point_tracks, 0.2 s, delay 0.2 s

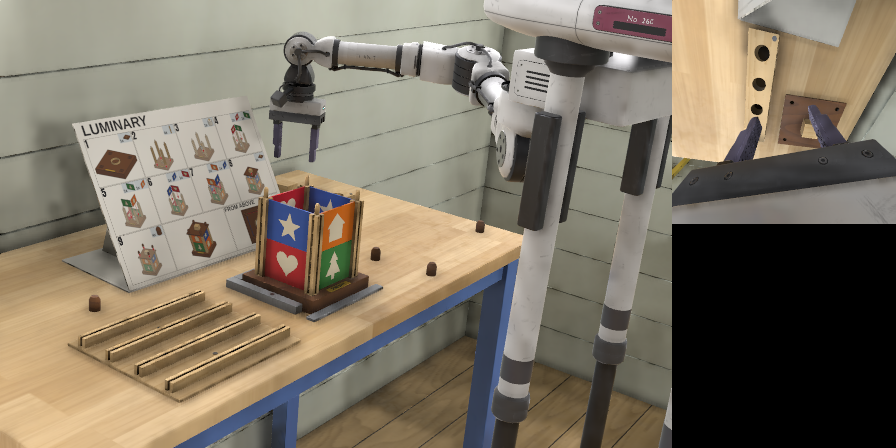R -88 -150 2017, -7 94 33, -97 -14 19, 66. Base. Camera 1509, 7 -94 -33
0: (297.3, 97.5, 1.978)
1: (313.4, 155.4, 2.009)
2: (274.7, 150.2, 2.026)
base: (0.000, 0.000, 0.000)

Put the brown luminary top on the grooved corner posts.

0: (288.3, 99.5, 2.054)
1: (301.4, 156.5, 2.074)
2: (268.9, 148.9, 2.113)
